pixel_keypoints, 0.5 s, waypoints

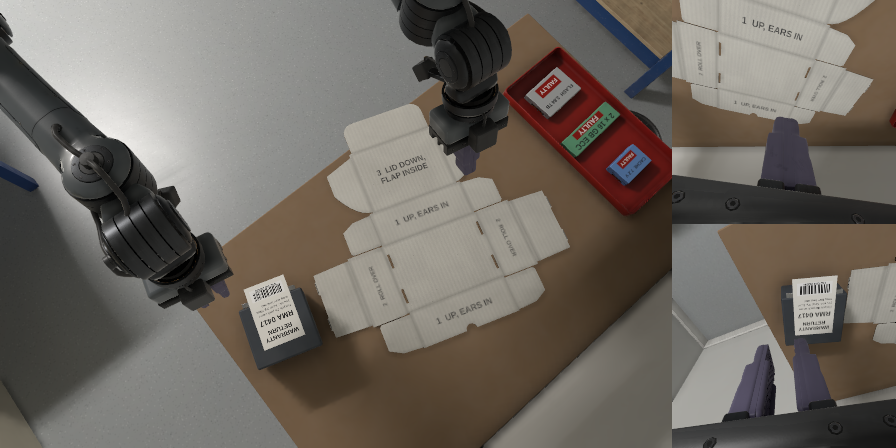R -178 96 678, 7 40 91, 89 -44 13, 21. L 198 -93 730, 19 51 84, 89 -45 7, 0. Base. Camera 939, 0 -24 -97

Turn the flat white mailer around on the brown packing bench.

R382543517402602508414594503 L637368497649457474634467476
